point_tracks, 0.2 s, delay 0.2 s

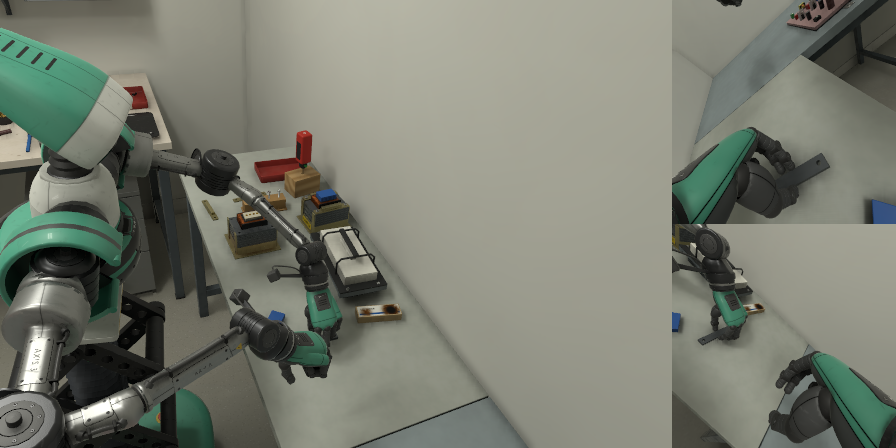R -65 285 978, -9 80 60, 84 -27 48, 30, tips 15 25 124, 24 69 126, 6 70 125, -10 40 66, -22 39 59. L -52 287 1274, -11 77 63, -41 -62 67, 19, tips 15 -27 124, 24 -58 126, 7 -63 125, -10 -40 66, -22 -39 60. Base. Camera 1005, 8 -80 -59
0: (304.1, 329.6, 0.907)
1: (289.5, 377.2, 0.966)
2: (312.1, 366.7, 0.990)
3: (0.015, 0.025, 0.124)
4: (0.024, 0.069, 0.126)
5: (0.006, 0.070, 0.125)
6: (-0.010, 0.040, 0.066)
7: (-0.022, 0.039, 0.059)
10: (318.6, 306.1, 1.198)
11: (311.4, 332.0, 1.287)
12: (317.3, 344.0, 1.261)
13: (0.015, -0.027, 0.124)
14: (0.024, -0.058, 0.126)
15: (0.007, -0.063, 0.125)
16: (-0.010, -0.040, 0.066)
17: (-0.022, -0.039, 0.060)
base: (0.000, 0.000, 0.000)

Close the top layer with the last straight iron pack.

0: (304.3, 329.6, 0.907)
1: (289.6, 377.2, 0.967)
2: (312.2, 366.7, 0.990)
3: (0.015, 0.025, 0.125)
5: (0.006, 0.069, 0.125)
10: (318.4, 306.6, 1.200)
11: (312.5, 335.1, 1.283)
12: (315.5, 341.3, 1.270)
13: (0.019, -0.061, 0.111)
14: (0.020, -0.043, 0.119)
15: (0.005, -0.046, 0.118)
16: (-0.010, -0.040, 0.062)
17: (-0.020, -0.039, 0.056)
